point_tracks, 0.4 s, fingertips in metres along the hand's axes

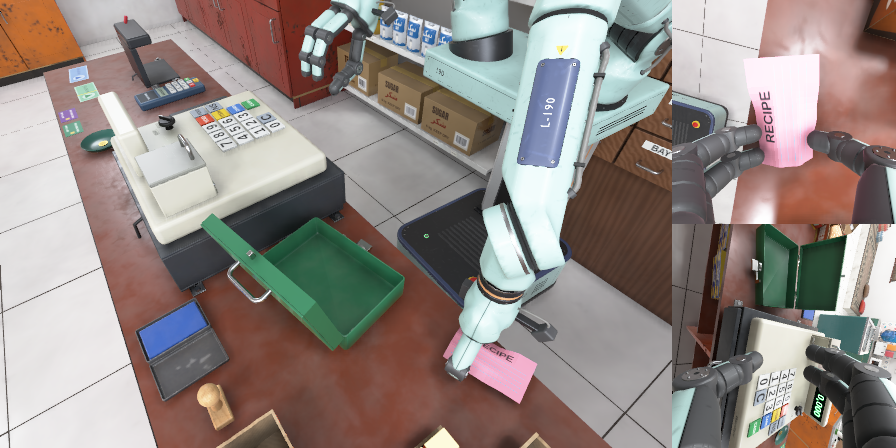R -20 -293 749, -45 87 17, -53 -11 -84, 54, tips 0 -39 177, 15 37 178, -15 37 178. L 229 209 637, 4 70 71, -63 57 -53, 52, tips 0 40 166, 15 -35 162, -15 -35 162. Camera 625, -5 -69 -72
0: (352.8, 16.9, 0.729)
1: (334.8, 83.3, 0.780)
2: (314.2, 66.9, 0.718)
3 thumb: (0.000, -0.039, 0.177)
4 index: (0.015, 0.037, 0.178)
5 middle: (-0.015, 0.037, 0.178)
10: (487.9, 308.5, 0.551)
11: (460.8, 363.3, 0.618)
12: (479.6, 331.5, 0.656)
13 thumb: (0.000, 0.040, 0.166)
14 index: (0.015, -0.035, 0.162)
15 middle: (-0.015, -0.035, 0.162)

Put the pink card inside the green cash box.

0: (353.3, 13.9, 0.734)
1: (335.3, 80.0, 0.786)
2: (315.0, 63.5, 0.724)
4 index: (0.015, 0.037, 0.179)
5 middle: (-0.015, 0.038, 0.178)
10: (491.6, 300.2, 0.535)
11: (464.1, 356.2, 0.603)
12: (482.4, 325.3, 0.639)
13 thumb: (0.000, 0.037, 0.164)
14 index: (0.015, -0.033, 0.160)
15 middle: (-0.015, -0.033, 0.160)
